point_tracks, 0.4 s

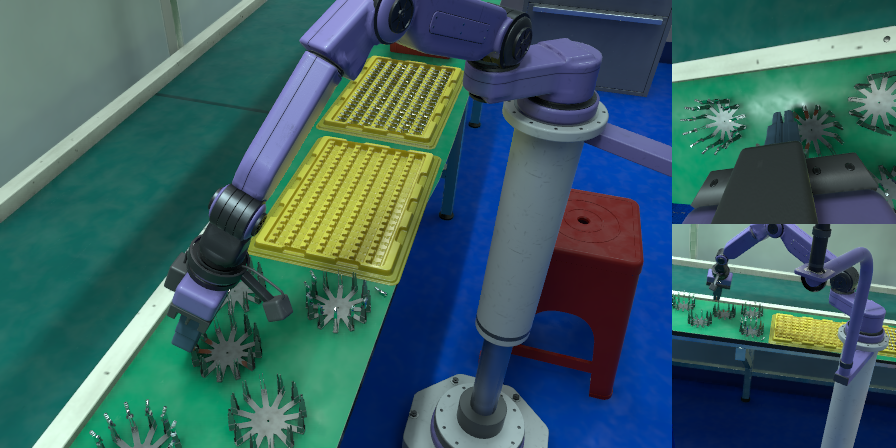R -188 142 789, -39 72 58, 23 -53 81, 4. Camera 673, 0 -78 -62
0: (212.1, 271.6, 0.720)
1: (182.0, 341.9, 0.780)
2: (190.0, 329.1, 0.799)

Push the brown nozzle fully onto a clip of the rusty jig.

0: (265.7, 267.1, 0.721)
1: (230.3, 332.7, 0.786)
2: (240.0, 324.3, 0.802)
